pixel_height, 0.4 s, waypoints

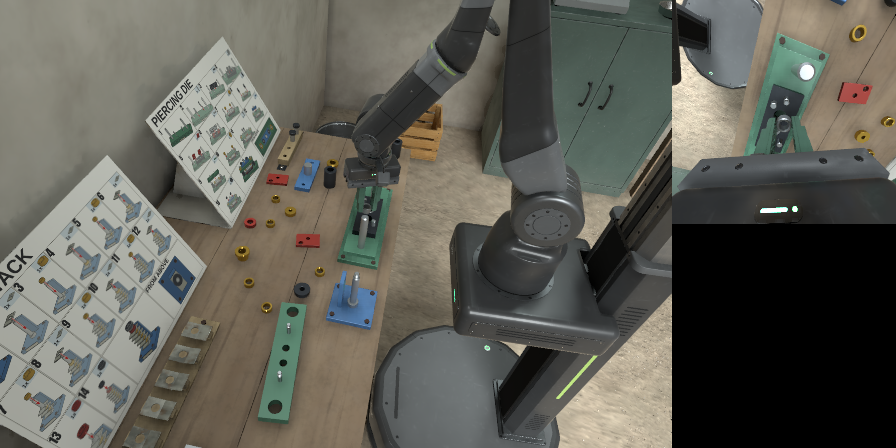R 112 694 770, 0 100 -1, -98 0 -21, 21. Base. Camera 775, 4 70 71, 100 -6 0

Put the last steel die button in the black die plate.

R368209061501501500491 B500500500
